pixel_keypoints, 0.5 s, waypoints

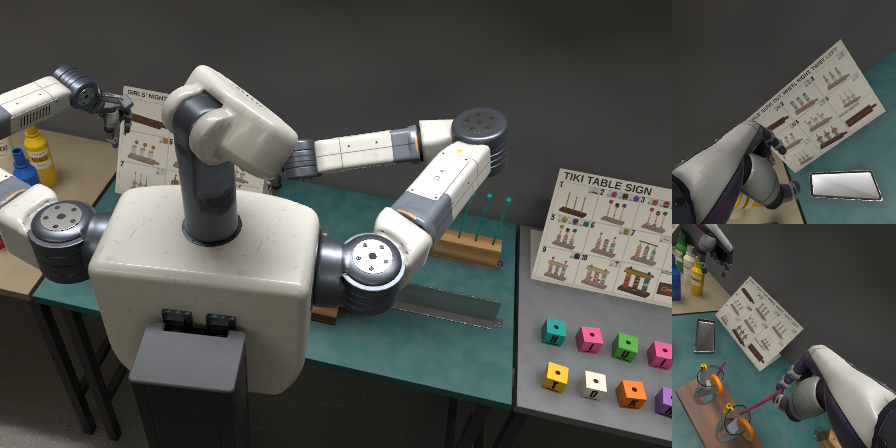R -137 -78 1391, -20 62 76, -19 -78 59, 0, tips 15 35 124, 17 52 126, 7 45 64, -10 42 57, -22 41 52. L -507 -209 1523, -7 70 71, -24 68 -70, 27, tips 15 -18 124, 15 -76 126, 7 -44 74, -10 -40 66, -21 -39 59. Base. Camera 1281, 7 -70 -71

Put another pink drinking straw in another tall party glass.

R442429543436490539434476541t500507498i501494498m500500500r500499501l500500500 L277302500282374502289359498t500500500i500499500m500500499r500500500l500500500
